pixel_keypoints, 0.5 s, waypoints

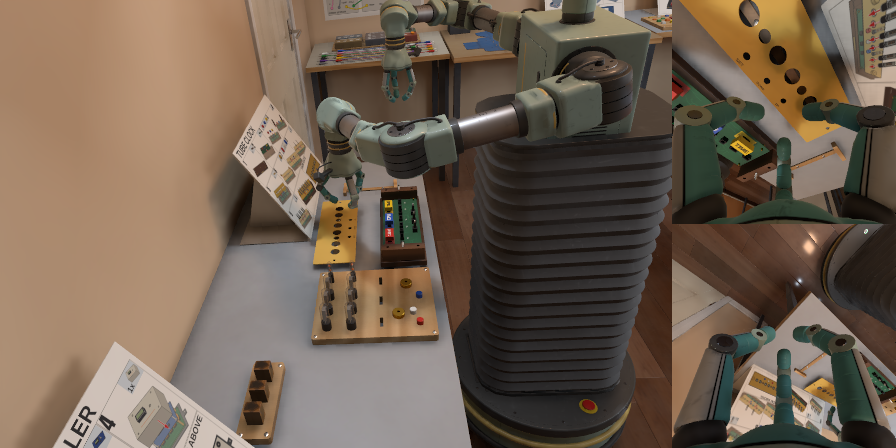R 195 -404 1566, 12 83 54, 11 53 -84, 25, tips 0 -20 146, 18 10 146, -18 10 147. L 29 -57 1301, 12 84 54, -98 0 20, 46, tips 0 30 134, 27 -16 133, -28 -16 134. Base. Camera 732, -11 -83 -54

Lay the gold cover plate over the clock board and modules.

R559251500559304502562312497i500500501m501499500 L495415486492478485510477490t500490498i492504499m507504499 B500500500
